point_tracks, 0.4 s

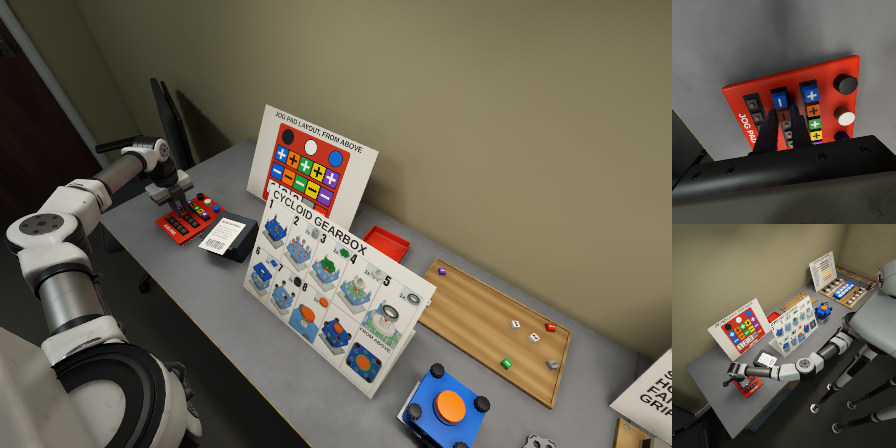R -480 -41 947, -2 68 74, 64 -56 53, 17. Base. Camera 727, 2 -67 -74
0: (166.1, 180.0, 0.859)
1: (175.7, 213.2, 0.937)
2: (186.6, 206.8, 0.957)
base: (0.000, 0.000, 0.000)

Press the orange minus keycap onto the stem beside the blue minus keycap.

0: (165.8, 179.2, 0.857)
1: (174.0, 213.6, 0.933)
2: (188.0, 205.2, 0.958)
